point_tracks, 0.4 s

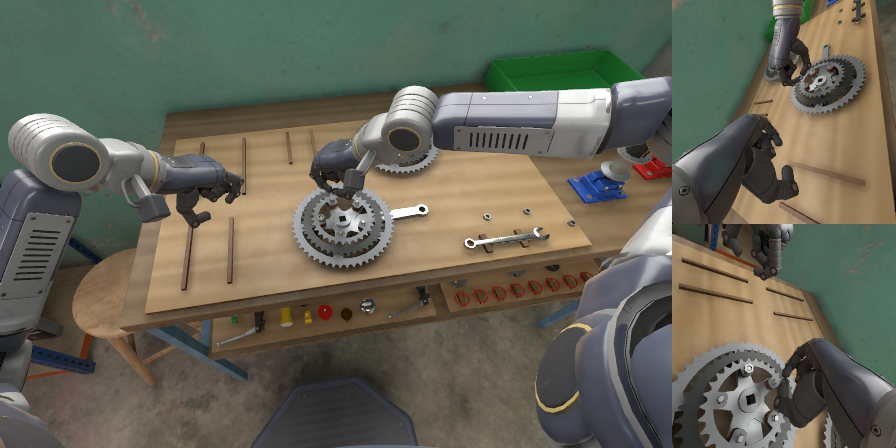R -4 -61 611, 0 56 83, -85 -44 29, 2, tips 17 34 106, 18 57 109, 7 45 63, -10 43 56, -22 42 51. L -205 -23 540, 0 56 83, -67 62 -42, 19, tips 17 -23 106, 17 -71 108, 6 -44 74, -10 -40 66, -21 -39 60. Base. Camera 536, 0 -56 -83
0: (332.5, 146.0, 0.511)
1: (337.8, 194.6, 0.608)
2: (328.1, 190.0, 0.614)
3: (0.017, 0.034, 0.106)
4: (0.018, 0.057, 0.109)
5: (0.007, 0.045, 0.063)
6: (-0.010, 0.043, 0.056)
7: (-0.022, 0.042, 0.051)
10: (191.9, 160.5, 0.441)
11: (208.8, 217.0, 0.532)
12: (227.2, 203.5, 0.548)
13: (0.017, -0.023, 0.106)
14: (0.017, -0.071, 0.108)
15: (0.006, -0.044, 0.074)
16: (-0.010, -0.040, 0.066)
17: (-0.021, -0.039, 0.060)
base: (0.000, 0.000, 0.000)

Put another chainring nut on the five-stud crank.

0: (331.5, 150.3, 0.517)
1: (334.9, 198.0, 0.613)
2: (326.4, 193.8, 0.618)
3: (0.018, 0.039, 0.103)
4: (0.020, 0.050, 0.105)
5: (0.007, 0.044, 0.063)
7: (-0.021, 0.041, 0.052)
10: (191.8, 160.5, 0.441)
11: (208.7, 217.0, 0.532)
12: (227.2, 203.5, 0.549)
16: (-0.010, -0.040, 0.065)
17: (-0.022, -0.040, 0.059)
